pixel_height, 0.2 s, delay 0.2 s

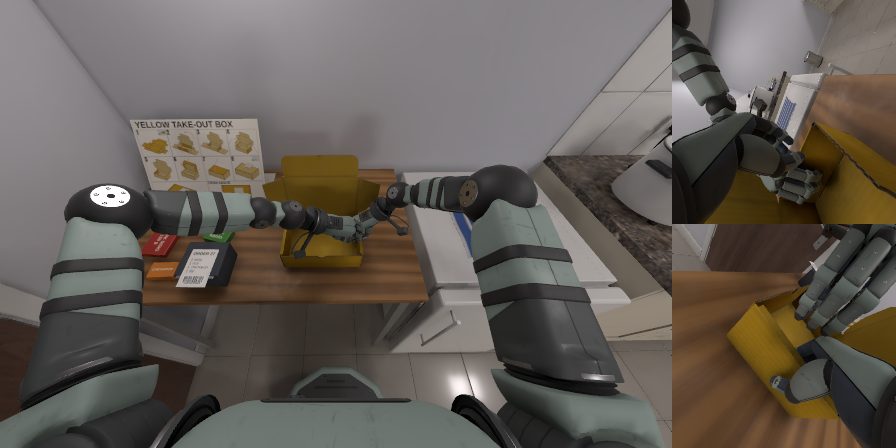R 76 599 411, 0 100 0, -99 0 -10, 3, tips 12 34 102, 17 50 104, 4 50 104, -10 49 101. L 45 529 366, 35 89 28, -93 33 14, 15, tips 19 -29 104, 18 -58 106, 3 -55 106, -10 -54 102. Base. Head 0 52. Camera 633, 0 79 62, 100 0 0

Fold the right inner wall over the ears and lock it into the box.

R359238031500500500497t503523489i500483493m500493497r500498499 L351237104500500500509t529442459i505441479m501426480r496434482 B500500500 E500499
